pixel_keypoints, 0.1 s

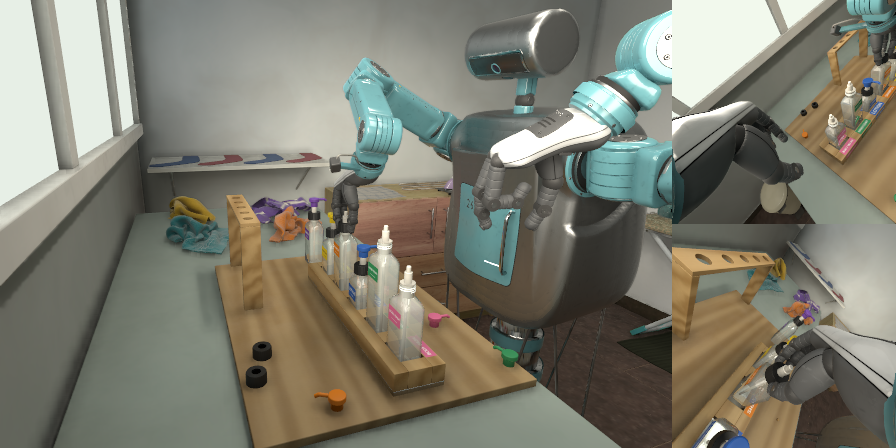R 23 0 903, -2 96 28, -35 -27 90, 27, tips 15 26 124, 24 68 125, 6 67 125. L 209 -6 514, -2 88 47, 100 1 3, 25, tips 15 -19 124, 15 -74 125, 7 -44 74. Base. Camera 447, 2 -96 -28

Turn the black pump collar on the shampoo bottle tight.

R511415500515503498504494502t500500500i500502500m500502500 L695344500687492500654491500t500500500i500500500m500500499 B500500500
